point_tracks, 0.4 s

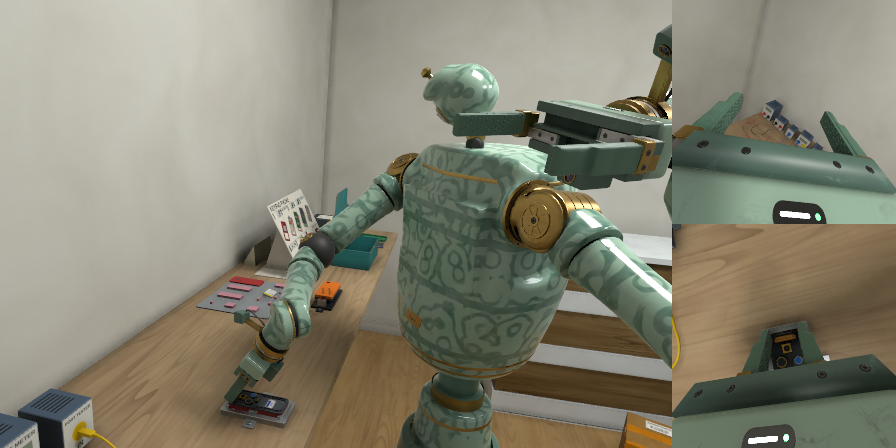R -206 342 935, -57 76 32, 24 -22 95, 36. L 143 -69 374, -94 9 -32, -33 -40 86, 110. Base. Camera 608, 6 -97 -24
0: (265.3, 349.4, 0.896)
1: (229.0, 396.2, 0.908)
2: (241.3, 380.7, 0.961)
10: (615.5, 135.0, 0.413)
11: (462.9, 122.8, 0.430)
12: (568.7, 161.0, 0.319)
base: (0.000, 0.000, 0.000)

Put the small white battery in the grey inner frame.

0: (265.4, 339.5, 0.893)
1: (228.6, 387.0, 0.903)
2: (241.6, 371.3, 0.960)
10: (615.3, 134.7, 0.413)
11: (462.8, 122.6, 0.430)
12: (568.5, 160.7, 0.319)
